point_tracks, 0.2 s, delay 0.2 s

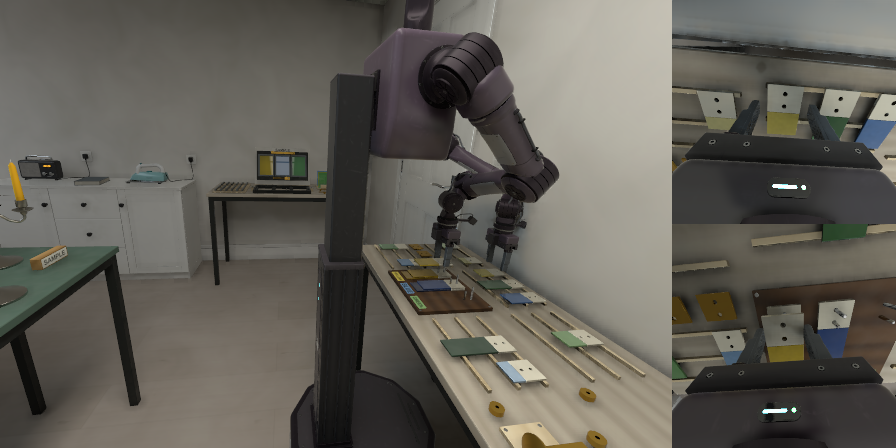R 372 124 1071, -4 96 28, 16 29 -94, 55. L 589 144 1117, -4 96 28, 16 29 -94, 69. Base. Camera 478, 4 -96 -28
0: (445.7, 225.7, 1.037)
1: (435.7, 254.2, 1.106)
2: (446.1, 262.6, 1.036)
10: (501.9, 231.1, 1.083)
11: (503.7, 267.4, 1.075)
12: (487.8, 257.4, 1.159)
base: (0.000, 0.000, 0.000)

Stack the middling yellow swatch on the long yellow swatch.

0: (445.8, 226.0, 1.036)
1: (436.5, 255.0, 1.100)
2: (445.5, 262.4, 1.039)
10: (501.9, 231.2, 1.082)
11: (503.7, 267.4, 1.074)
12: (487.7, 257.5, 1.158)
